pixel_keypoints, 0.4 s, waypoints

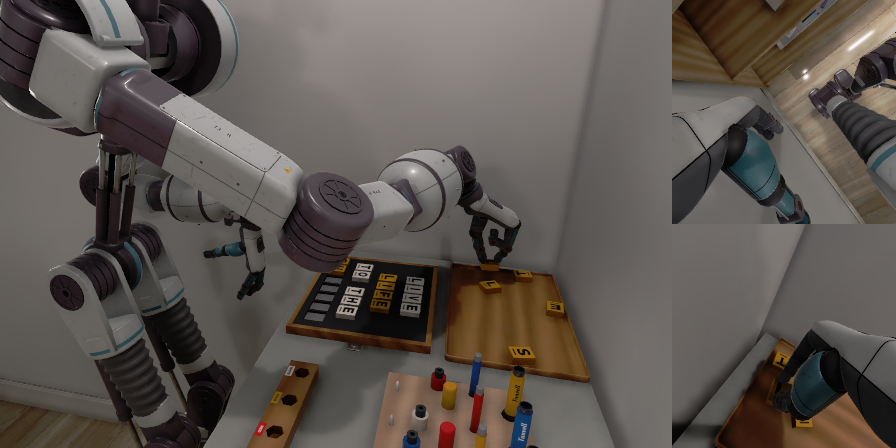R 370 74 1154, 1 89 46, 99 5 -13, 6, tips 21 39 153, 24 76 155, 9 55 79. L -297 135 1313, -74 48 47, -61 -77 -17, 119, tips 21 14 152, 30 -130 154, 6 -130 154. Base. Camera 1374, 1 -93 -36

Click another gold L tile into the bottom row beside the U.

R594478485586545487594546487t502517495i503483494m500499501 L420543500t500500500m500500500
